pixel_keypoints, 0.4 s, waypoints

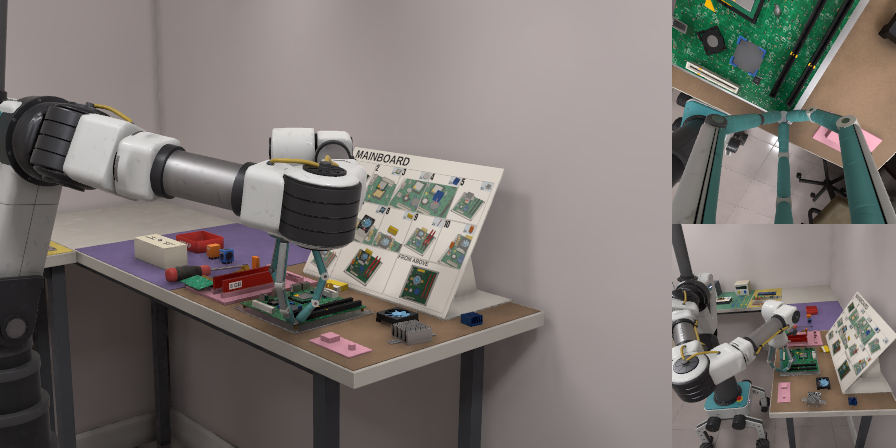R -74 162 1537, 0 98 21, 63 16 -76, 7, tips 0 -11 199, 9 5 198, -8 4 198. Base. Camera 510, 0 -98 -21

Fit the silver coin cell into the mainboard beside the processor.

R448505529445600526453603533t500505498i492495497m508495497 B500500500
